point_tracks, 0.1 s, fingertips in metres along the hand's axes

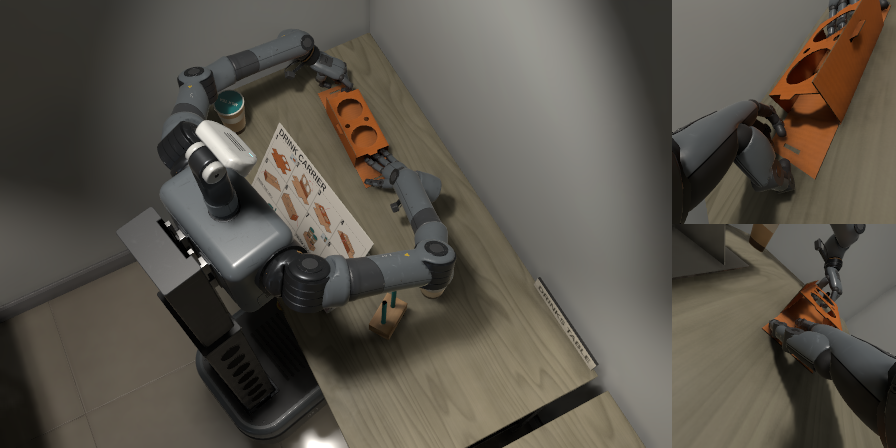R 156 -106 2055, -4 34 94, -53 -80 27, 48, tips 71 87 86, 34 146 93, 6 156 97, -22 148 93. L 3 -418 2177, 18 44 88, -96 -10 24, 19, tips 13 -22 108, 26 -70 109, 6 -44 75, -13 -40 66. Base. Camera 1792, -4 -43 -90
0: (393.4, 169.6, 1.942)
1: (394.9, 195.8, 2.046)
2: (382.1, 177.4, 2.064)
3 thumb: (0.071, 0.087, 0.086)
4 index: (0.034, 0.146, 0.093)
5 middle: (0.006, 0.156, 0.097)
6 ring: (-0.022, 0.148, 0.093)
10: (328.9, 63.3, 2.071)
11: (330.0, 87.7, 2.182)
12: (342.1, 88.4, 2.172)
13 thumb: (0.013, -0.022, 0.108)
14 index: (0.026, -0.070, 0.109)
15 middle: (0.006, -0.044, 0.075)
16 ring: (-0.013, -0.040, 0.066)
base: (0.000, 0.000, 0.000)

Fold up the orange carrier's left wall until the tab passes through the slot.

0: (391.4, 172.2, 1.956)
1: (395.9, 200.1, 2.055)
2: (381.5, 180.2, 2.080)
3 thumb: (0.079, 0.077, 0.091)
5 middle: (0.006, 0.153, 0.102)
6 ring: (-0.022, 0.148, 0.094)
10: (330.2, 64.0, 2.063)
11: (331.3, 88.8, 2.173)
12: (343.4, 89.4, 2.163)
13 thumb: (0.018, -0.022, 0.109)
15 middle: (0.006, -0.044, 0.074)
16 ring: (-0.013, -0.041, 0.067)
